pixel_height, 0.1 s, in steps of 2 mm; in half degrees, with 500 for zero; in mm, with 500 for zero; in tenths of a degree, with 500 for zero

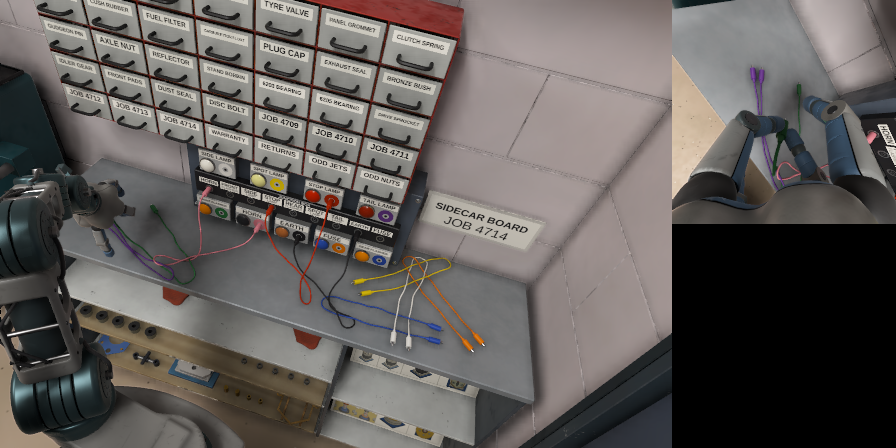R -440 789 764, -4 77 63, 100 2 3, 5, tips 0 -12 157, 48 0 165, 0 12 157, -102 0 154. Base. Camera 1644, 10 70 71, 99 -14 0

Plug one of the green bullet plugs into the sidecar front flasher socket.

R124207428493505498495t500529480i500500500m500456461r499500499 B500500500
